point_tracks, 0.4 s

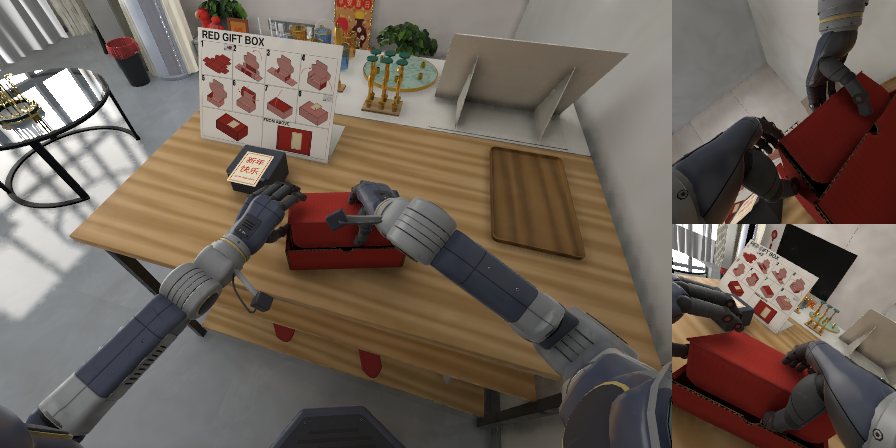R 41 -9 617, -23 41 88, -4 -91 42, 78, tips 15 1 124, 21 93 126, 4 96 125, -12 94 121, -27 94 107. L -88 -21 621, 38 -17 91, -39 86 32, 55, tips 14 -14 124, 21 -85 126, 4 -85 125, -13 -82 122, -27 -84 109. Base. Head -3 52. Camera 594, 0 -62 -79
0: (376.3, 188.1, 0.511)
1: (357.3, 241.3, 0.596)
2: (353.7, 197.4, 0.637)
3: (0.015, 0.001, 0.124)
4: (0.021, 0.093, 0.126)
5: (0.004, 0.096, 0.125)
6: (-0.012, 0.094, 0.121)
7: (-0.027, 0.094, 0.107)
10: (255.4, 222.2, 0.512)
11: (285.7, 228.4, 0.633)
12: (298.5, 196.1, 0.608)
13: (0.014, -0.014, 0.124)
14: (0.021, -0.085, 0.126)
15: (0.004, -0.085, 0.125)
16: (-0.013, -0.082, 0.122)
17: (-0.027, -0.084, 0.109)
base: (0.000, 0.000, 0.000)
head: (-0.048, 0.907)

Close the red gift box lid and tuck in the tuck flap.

0: (374.1, 186.0, 0.532)
1: (357.5, 247.4, 0.593)
2: (353.4, 207.9, 0.655)
3: (0.015, -0.002, 0.124)
4: (0.021, 0.094, 0.125)
5: (0.004, 0.095, 0.125)
6: (-0.012, 0.096, 0.122)
7: (-0.028, 0.096, 0.106)
10: (255.8, 222.2, 0.513)
11: (284.2, 232.6, 0.638)
12: (300.3, 192.0, 0.607)
13: (0.015, 0.002, 0.124)
14: (0.021, -0.088, 0.125)
15: (0.004, -0.088, 0.125)
16: (-0.013, -0.088, 0.121)
17: (-0.027, -0.091, 0.109)
